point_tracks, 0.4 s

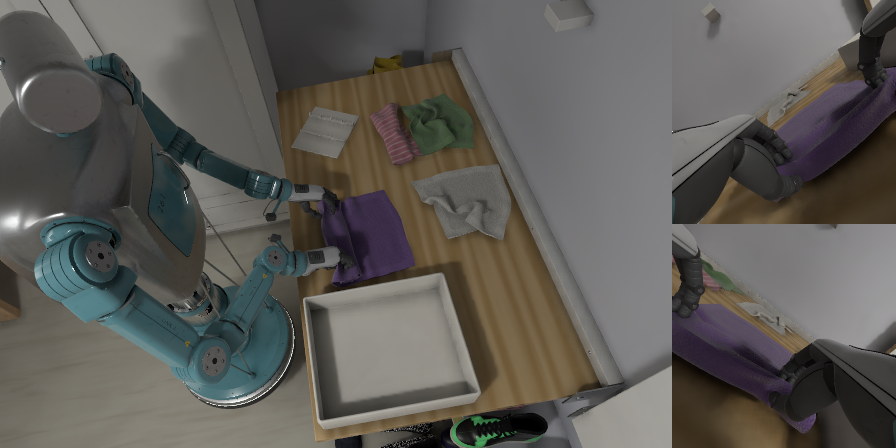R 7 112 1246, 38 35 86, 90 -33 -27, 14, tips 16 36 122, 21 62 124, 4 67 124. L -31 -34 1345, 43 53 73, -89 40 22, 26, tips 15 -26 124, 21 -66 126, 4 -68 125. Base. Camera 1915, -11 -54 -84
0: (319.4, 251.3, 1.143)
1: (331.8, 266.0, 1.250)
2: (343.1, 262.2, 1.241)
3: (0.016, 0.036, 0.122)
4: (0.021, 0.062, 0.124)
5: (0.004, 0.067, 0.124)
10: (305.1, 187.4, 1.258)
11: (317.5, 214.6, 1.350)
12: (331.3, 208.2, 1.340)
13: (0.015, -0.026, 0.124)
14: (0.021, -0.066, 0.126)
15: (0.004, -0.068, 0.125)
base: (0.000, 0.000, 0.000)

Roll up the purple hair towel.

0: (319.7, 251.3, 1.143)
1: (332.5, 265.8, 1.250)
2: (342.8, 262.3, 1.242)
3: (0.015, 0.035, 0.122)
4: (0.021, 0.061, 0.125)
5: (0.004, 0.064, 0.124)
10: (305.3, 187.5, 1.258)
11: (320.3, 213.4, 1.349)
12: (328.7, 209.6, 1.343)
13: (0.016, -0.036, 0.122)
14: (0.021, -0.056, 0.123)
15: (0.004, -0.063, 0.124)
